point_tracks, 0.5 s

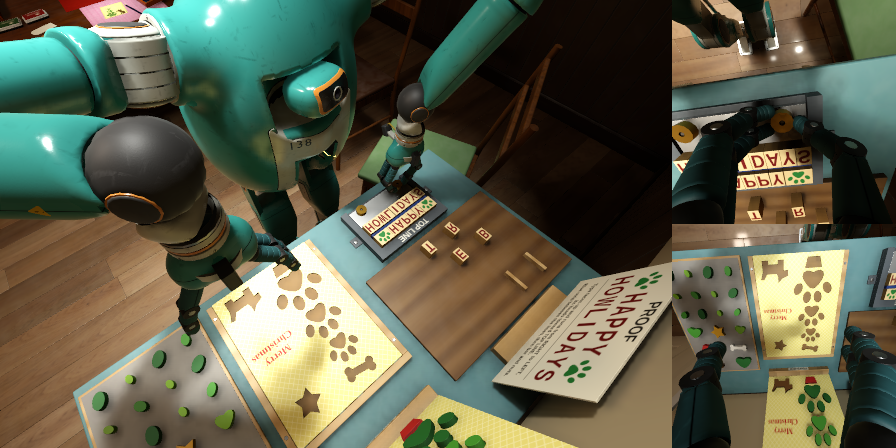R -123 87 421, 3 53 85, 78 -54 31, 126, tips 0 -75 146, 12 74 147, -12 74 147. L 156 -105 802, 2 52 85, 88 -41 23, 19, tips 0 18 146, 12 -18 146, -12 -18 147. Base. Camera 664, -3 -53 -85
0: (208.7, 246.1, 0.319)
1: (190.8, 324.2, 0.398)
2: (287.6, 256.9, 0.443)
3: (0.000, -0.075, 0.146)
4: (0.012, 0.074, 0.147)
5: (-0.012, 0.074, 0.147)
10: (405.2, 146.5, 0.700)
11: (403.6, 178.4, 0.807)
12: (390.7, 184.2, 0.798)
13: (0.000, 0.018, 0.146)
14: (0.012, -0.018, 0.146)
15: (-0.012, -0.018, 0.147)
base: (0.000, 0.000, 0.000)

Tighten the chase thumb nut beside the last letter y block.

0: (208.6, 245.8, 0.319)
1: (190.7, 323.9, 0.398)
2: (287.5, 256.6, 0.443)
10: (405.5, 143.3, 0.693)
11: (399.7, 172.2, 0.806)
12: (394.8, 185.4, 0.785)
13: (0.000, 0.021, 0.146)
14: (0.012, -0.020, 0.146)
15: (-0.012, -0.021, 0.147)
